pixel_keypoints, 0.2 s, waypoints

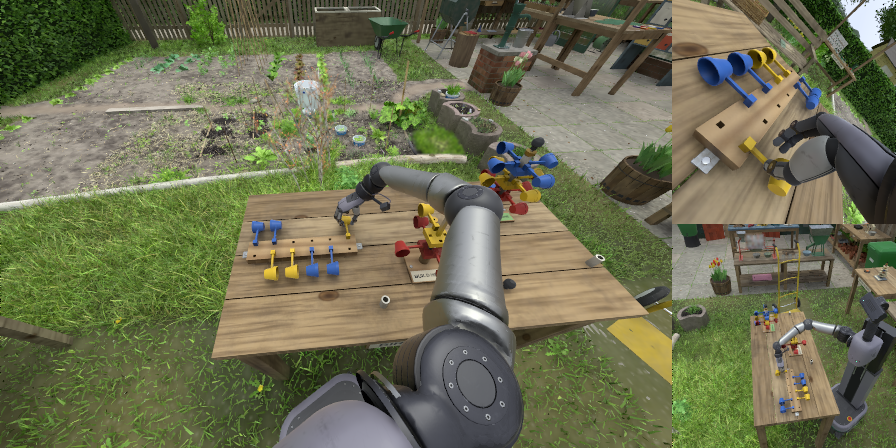R 38 -5 758, 0 71 71, -100 7 -6, 19, tips 13 24 104, 20 55 105, 5 55 105, -8 34 56. Base. Head -33 50. Camera 645, 0 -64 -77

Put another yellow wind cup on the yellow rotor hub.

R512463527514503523506504525t500504499i500498499m500498499r500500499 B500500500 E501500
